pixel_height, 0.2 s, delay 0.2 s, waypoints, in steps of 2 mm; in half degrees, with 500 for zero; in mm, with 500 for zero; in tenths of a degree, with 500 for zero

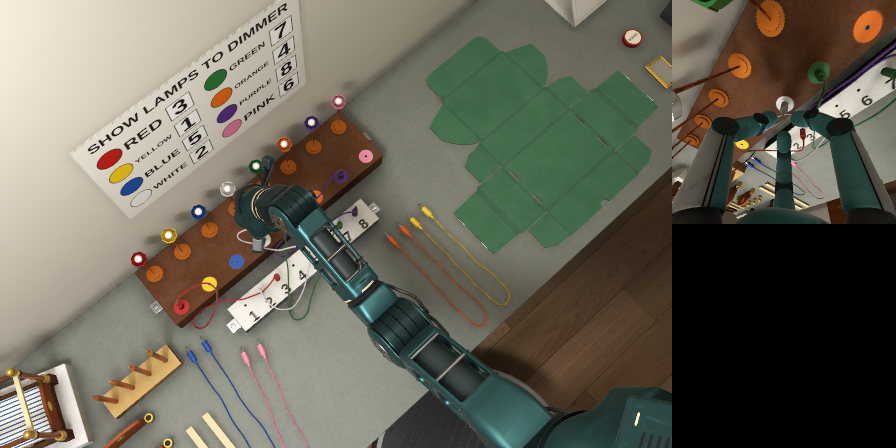R -150 1316 396, -8 100 -4, 80 5 -59, 21, tips 0 -19 152, 16 9 152, -16 9 152. Base. Camera 2211, 0 96 30, 100 0 0

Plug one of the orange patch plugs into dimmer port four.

R293222474517474489499t500500501i500500500m500500500 B500500500
